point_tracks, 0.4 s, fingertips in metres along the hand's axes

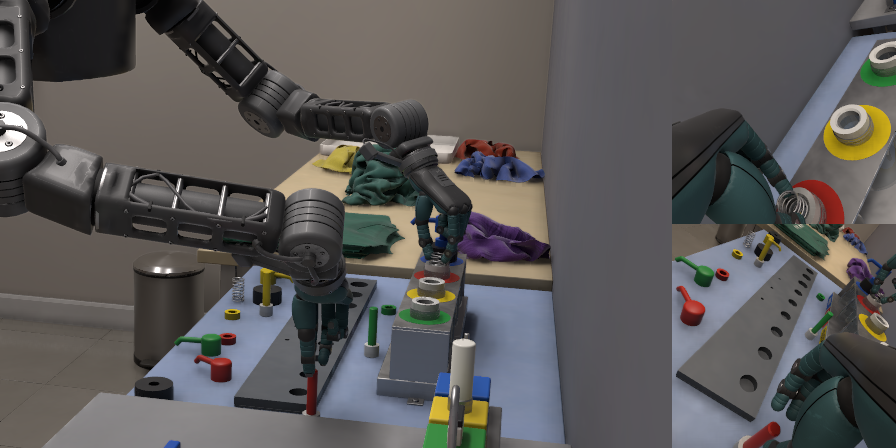R -29 172 1292, -4 97 23, 19 -22 96, 26, tips 15 27 124, 23 67 125, 6 68 125, -10 40 66. L 165 48 1631, -4 97 23, -75 -18 63, 9, tips 16 -29 124, 16 -61 126, 7 -45 63, -10 -43 56. Base. Camera 559, 4 -97 -23
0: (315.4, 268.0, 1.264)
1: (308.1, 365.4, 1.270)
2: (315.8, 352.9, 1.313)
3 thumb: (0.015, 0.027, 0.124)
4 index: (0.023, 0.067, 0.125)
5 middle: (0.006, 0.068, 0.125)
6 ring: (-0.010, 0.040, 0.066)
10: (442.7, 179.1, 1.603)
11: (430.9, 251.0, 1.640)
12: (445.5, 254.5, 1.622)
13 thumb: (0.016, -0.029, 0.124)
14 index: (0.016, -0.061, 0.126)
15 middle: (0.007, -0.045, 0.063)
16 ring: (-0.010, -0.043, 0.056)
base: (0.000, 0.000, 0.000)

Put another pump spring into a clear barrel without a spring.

0: (314.5, 283.3, 1.269)
1: (307.3, 380.4, 1.275)
2: (315.0, 367.3, 1.319)
3 thumb: (0.015, 0.026, 0.124)
4 index: (0.023, 0.068, 0.125)
5 middle: (0.007, 0.068, 0.125)
6 ring: (-0.010, 0.040, 0.067)
10: (442.7, 179.1, 1.603)
11: (433.1, 251.4, 1.638)
12: (443.3, 253.9, 1.625)
13 thumb: (0.017, -0.040, 0.121)
14 index: (0.017, -0.051, 0.122)
